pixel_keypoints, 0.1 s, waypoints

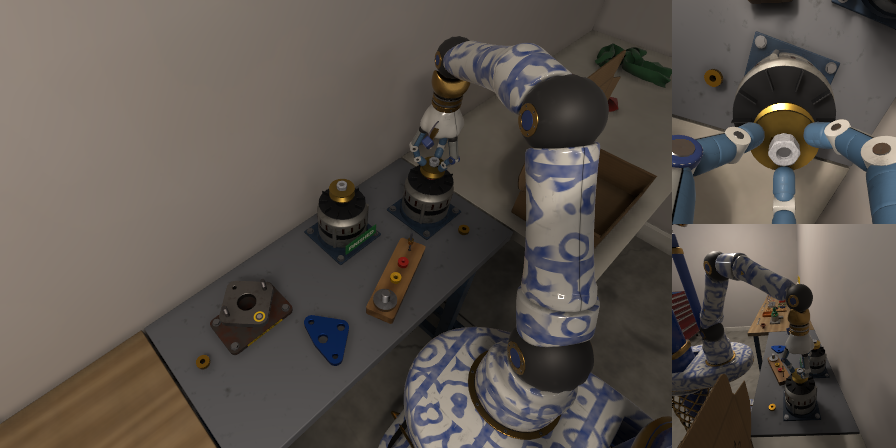R 229 -149 975, 3 64 77, -52 -65 56, 36, tips 0 -26 146, 22 13 146, -22 13 146. Base. Camera 836, -2 -64 -77

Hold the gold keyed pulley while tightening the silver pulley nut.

R606339500607406511586400490t500501500i500500500m500500500 B500500500
